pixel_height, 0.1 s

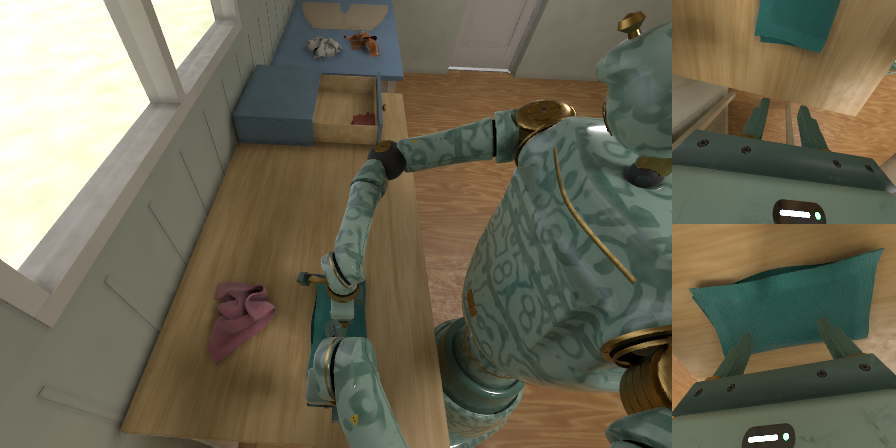R 26 741 327, 0 100 0, 0 0 100, 90. L 21 655 121, 0 100 0, 100 0 -4, 40. Base. Camera 813, 1 77 63, 100 -2 0

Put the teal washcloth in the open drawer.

R338314058500502500500 L340401157 B500500500
